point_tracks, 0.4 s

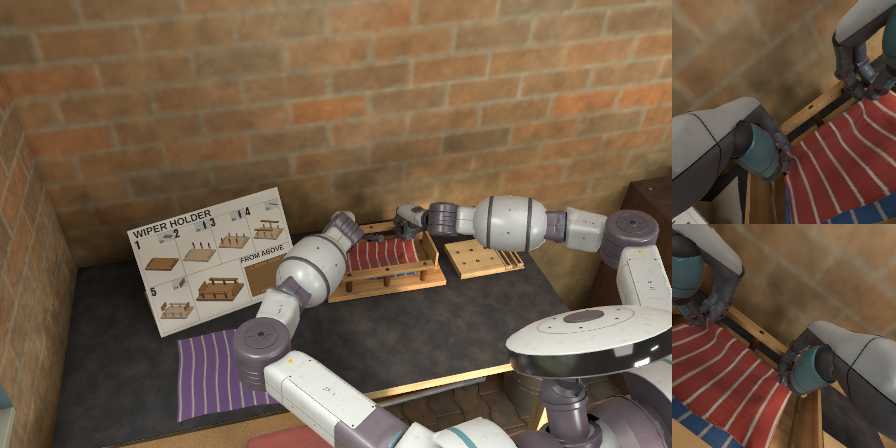R 207 40 1820, -8 61 79, -35 -76 55, 0, tips 23 59 151, 30 77 154, 6 56 152. L 25 61 1800, -3 60 80, 8 80 -60, 0, tips 23 -44 152, 29 -64 154, 6 -60 154. Base. Camera 1261, -1 -77 -63
0: (410.4, 211.5, 1.725)
1: (404.9, 238.8, 1.814)
2: (402.1, 233.7, 1.825)
3: (0.023, 0.059, 0.151)
4: (0.030, 0.077, 0.154)
5: (0.006, 0.056, 0.152)
10: (344.9, 219.1, 1.704)
11: (343.5, 246.2, 1.794)
12: (343.0, 240.7, 1.806)
13: (0.023, -0.044, 0.152)
14: (0.029, -0.064, 0.154)
15: (0.006, -0.060, 0.154)
base: (0.000, 0.000, 0.000)

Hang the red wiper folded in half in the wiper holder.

0: (410.3, 212.0, 1.727)
1: (405.4, 240.5, 1.813)
2: (401.3, 232.8, 1.830)
3: (0.022, 0.041, 0.153)
4: (0.030, 0.078, 0.155)
5: (0.005, 0.076, 0.156)
10: (345.1, 219.9, 1.704)
11: (344.0, 248.8, 1.790)
12: (343.0, 239.5, 1.810)
13: (0.022, -0.038, 0.153)
14: (0.029, -0.077, 0.154)
15: (0.006, -0.077, 0.155)
